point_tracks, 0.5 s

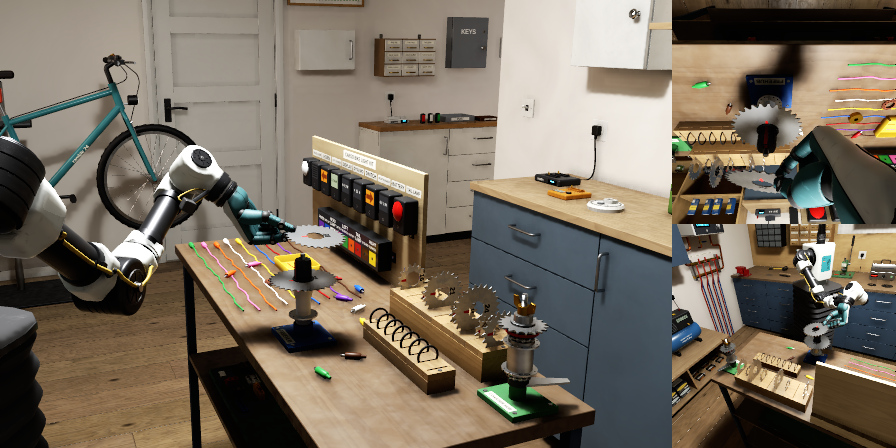R -91 14 1372, 98 14 -15, -3 83 56, 0, tips 14 43 124, 17 53 125, 7 45 63, -10 43 56, -22 42 51. Base. Camera 581, 1 -97 -25
0: (229.7, 221.8, 1.390)
1: (288.3, 225.9, 1.366)
2: (288.4, 234.3, 1.377)
3: (0.014, 0.043, 0.124)
4: (0.017, 0.053, 0.125)
5: (0.007, 0.045, 0.063)
6: (-0.010, 0.043, 0.056)
7: (-0.022, 0.042, 0.051)
base: (0.000, 0.000, 0.000)

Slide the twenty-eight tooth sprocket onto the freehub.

0: (216.2, 245.0, 1.396)
1: (274.0, 244.0, 1.369)
2: (274.8, 253.0, 1.378)
3: (0.020, 0.072, 0.109)
4: (0.023, 0.023, 0.108)
7: (-0.021, 0.041, 0.051)
